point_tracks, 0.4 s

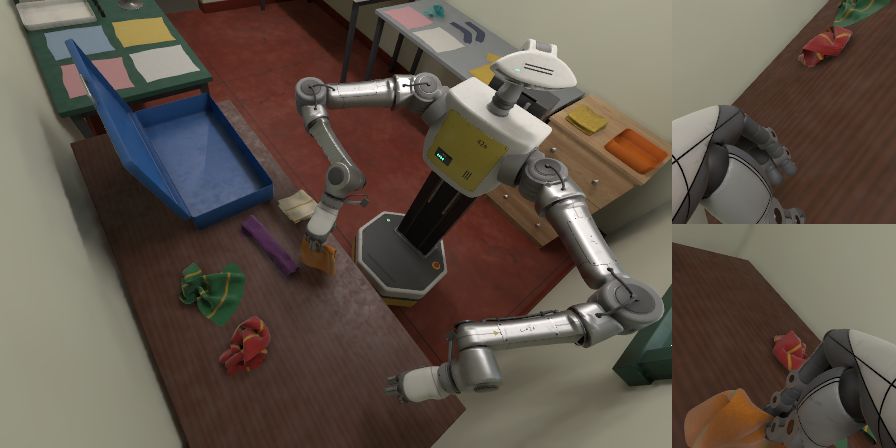R -53 70 935, -18 59 78, -46 66 -60, 0, tips 16 37 135, 26 51 134, 8 55 136, -11 47 60. L 174 424 803, -14 53 84, 96 -13 24, 32, tips 15 -27 134, 26 -74 135, 7 -75 135, -11 -43 72. Base. Camera 1776, 14 -53 -84
0: (323.7, 222.6, 0.841)
1: (319.5, 243.4, 0.941)
2: (316.3, 247.9, 0.929)
3: (0.016, 0.037, 0.135)
4: (0.026, 0.051, 0.134)
5: (0.008, 0.055, 0.136)
6: (-0.011, 0.047, 0.060)
10: (417.0, 378.0, 0.702)
11: (409.1, 379.8, 0.809)
12: (391.5, 384.8, 0.796)
13: (0.015, -0.027, 0.134)
14: (0.026, -0.074, 0.135)
15: (0.007, -0.075, 0.135)
16: (-0.011, -0.043, 0.072)
base: (0.000, 0.000, 0.000)

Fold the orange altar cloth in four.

0: (315.5, 212.6, 0.860)
1: (311.4, 234.5, 0.958)
2: (307.0, 238.0, 0.947)
3: (0.018, 0.056, 0.130)
4: (0.023, 0.045, 0.132)
5: (0.006, 0.047, 0.132)
6: (-0.011, 0.046, 0.060)
10: (416.9, 377.9, 0.702)
11: (409.0, 379.8, 0.809)
12: (391.5, 384.8, 0.796)
13: (0.015, -0.026, 0.134)
16: (-0.011, -0.044, 0.071)
